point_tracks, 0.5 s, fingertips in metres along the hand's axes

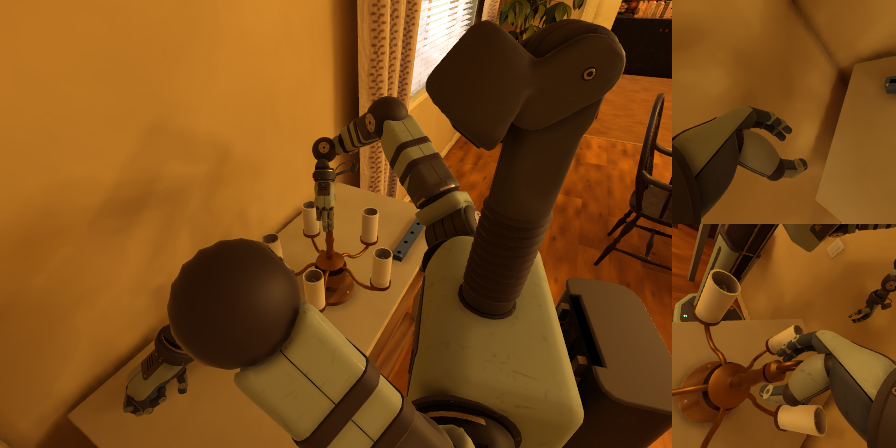R -20 -5 996, 2 80 60, -5 60 -80, 44, tips 13 11 104, 20 67 105, 5 68 105, -9 34 55. L -275 276 563, 2 80 59, 87 -30 38, 38, tips 13 -14 104, 20 -64 105, 5 -65 105, -8 -34 55. Base. Camera 1642, -2 -80 -60
0: (326.5, 184.5, 0.924)
1: (328.8, 214.7, 1.021)
2: (327.2, 228.2, 0.970)
3 thumb: (0.013, 0.011, 0.104)
4 index: (0.020, 0.067, 0.105)
5 middle: (0.005, 0.068, 0.105)
6 ring: (-0.009, 0.034, 0.055)
10: (137.0, 351.1, 0.492)
11: (182.3, 386.4, 0.574)
12: (143.8, 404.2, 0.552)
13 thumb: (0.013, -0.014, 0.104)
14 index: (0.020, -0.064, 0.105)
15 middle: (0.005, -0.065, 0.105)
16 ring: (-0.008, -0.034, 0.055)
base: (0.000, 0.000, 0.000)

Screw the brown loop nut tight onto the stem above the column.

0: (326.5, 184.6, 0.924)
1: (328.7, 216.2, 1.016)
2: (327.4, 226.7, 0.975)
3 thumb: (0.013, 0.019, 0.104)
4 index: (0.020, 0.059, 0.105)
5 middle: (0.005, 0.060, 0.105)
10: (137.3, 350.8, 0.492)
11: (182.5, 386.2, 0.574)
12: (144.0, 403.9, 0.552)
13 thumb: (0.012, -0.014, 0.104)
15 middle: (0.005, -0.064, 0.105)
